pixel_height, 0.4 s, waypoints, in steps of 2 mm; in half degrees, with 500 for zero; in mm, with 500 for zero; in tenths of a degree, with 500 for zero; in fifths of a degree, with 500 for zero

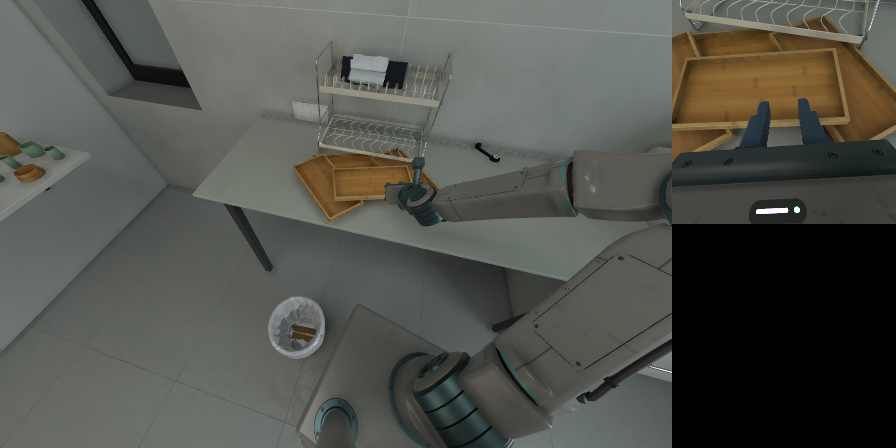R 187 510 508, -8 54 84, 100 -1 10, 30. Base. Head 29 55. Camera 1414, 0 82 58, 100 0 0

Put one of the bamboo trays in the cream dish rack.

R417181444510506501500 E499500
